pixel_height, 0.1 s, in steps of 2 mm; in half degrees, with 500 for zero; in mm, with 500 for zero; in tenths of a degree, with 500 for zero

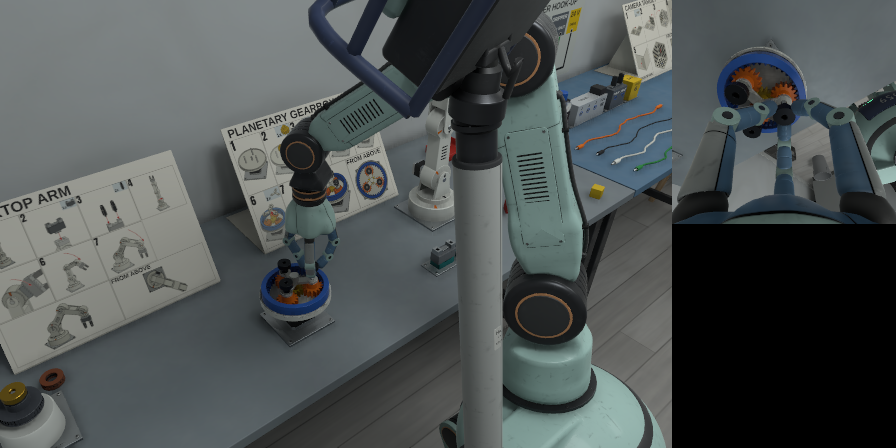R -54 667 812, -1 100 0, 86 1 -51, 20, tips 0 -18 146, 16 9 146, -16 10 146. Base. Camera 1586, -1 58 82, 100 1 0

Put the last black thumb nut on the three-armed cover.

R311264458500500500485t500509497i490494495m511494495 B500500500
